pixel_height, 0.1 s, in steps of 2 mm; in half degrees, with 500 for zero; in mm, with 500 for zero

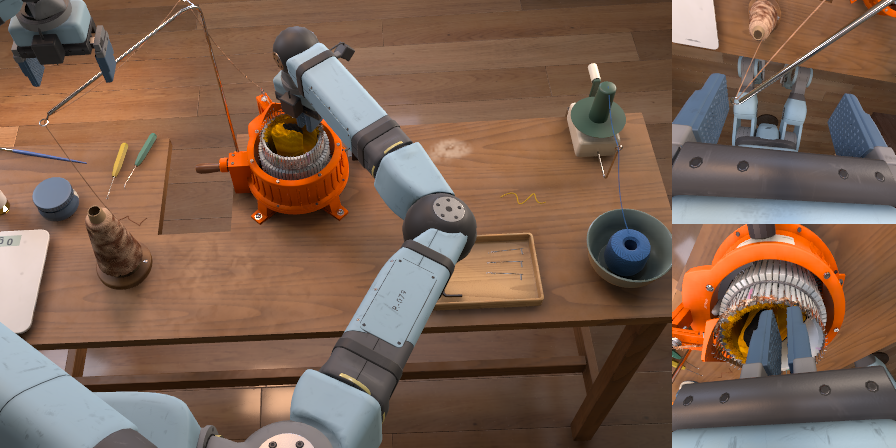R -114 1085 939, 4 100 2, 81 -1 -59, 10. L -424 794 796, 0 100 0, 100 0 2, 94. Camera 2021, -5 84 55, 100 6 0

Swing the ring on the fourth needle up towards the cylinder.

R306116469494515507500 L071068614
